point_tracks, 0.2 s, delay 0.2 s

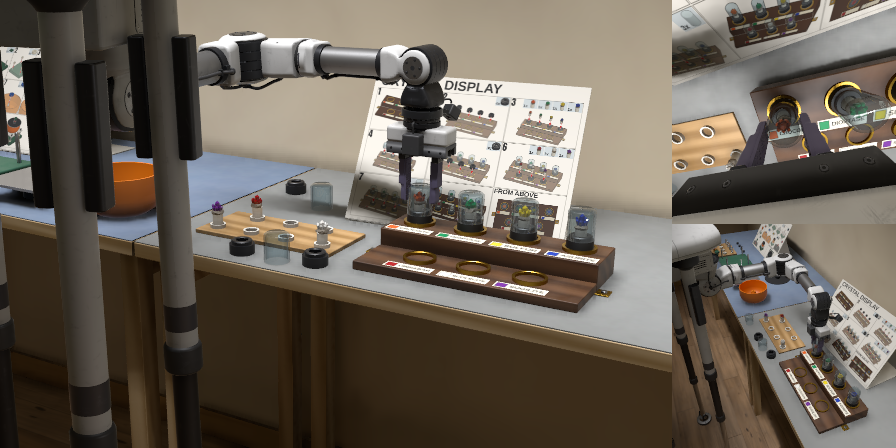R 146 -52 1719, 0 95 30, 87 15 -47, 43. Base. Camera 1355, 0 -96 -29
0: (420.7, 125.2, 1.683)
1: (402.5, 190.8, 1.734)
2: (435.7, 195.7, 1.704)
base: (0.000, 0.000, 0.000)

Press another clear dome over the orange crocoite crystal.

0: (420.7, 122.6, 1.682)
1: (405.2, 188.7, 1.730)
2: (433.2, 192.7, 1.705)
